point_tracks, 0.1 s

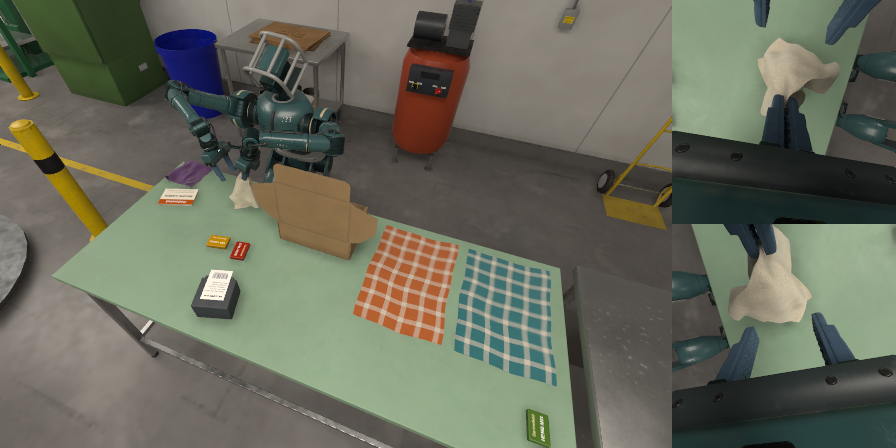R -452 -211 1382, 29 73 62, -36 69 -63, 60. L -371 -194 1357, -32 55 77, 36 -68 63, 3. Base. Camera 1857, 2 -68 -74
0: (211.2, 147.3, 1.307)
1: (231.7, 166.8, 1.407)
2: (220.8, 178.1, 1.357)
10: (247.6, 154.7, 1.264)
11: (245.7, 173.8, 1.365)
12: (242.7, 177.1, 1.350)
base: (0.000, 0.000, 0.000)

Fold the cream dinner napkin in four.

0: (211.2, 147.3, 1.307)
1: (231.7, 166.7, 1.407)
2: (220.8, 178.1, 1.357)
10: (247.6, 154.7, 1.264)
11: (245.8, 173.8, 1.365)
12: (242.7, 177.2, 1.350)
